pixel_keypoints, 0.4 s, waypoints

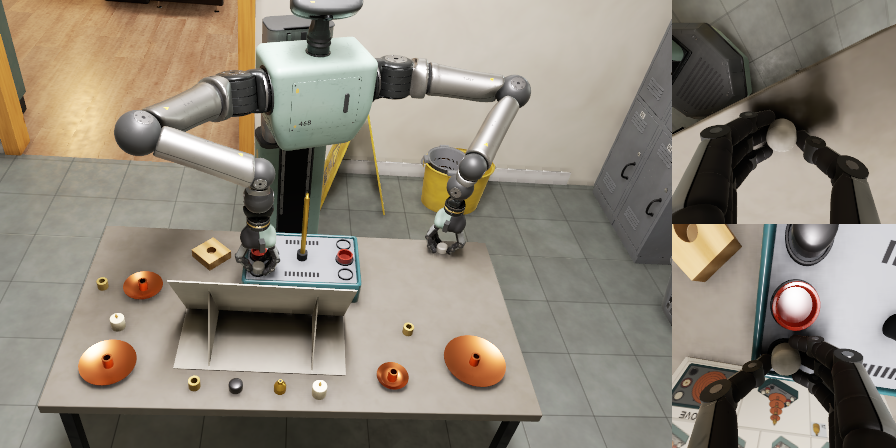R -211 112 1617, -9 76 65, 95 -12 28, 27, tips 0 -21 144, 23 14 145, 0 24 147, -23 16 145. L 331 71 1853, -9 76 64, 88 37 -30, 28, tips 0 21 144, 23 -19 146, 0 -25 147, -23 -20 146. Base. Camera 1245, 9 -76 -65

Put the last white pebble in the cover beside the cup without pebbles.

R422511500416562501427560499t500502499i500501500m500496499r500502501 L614487498610534500601529497t500488496i500506499m500513497r500506499 B500500501
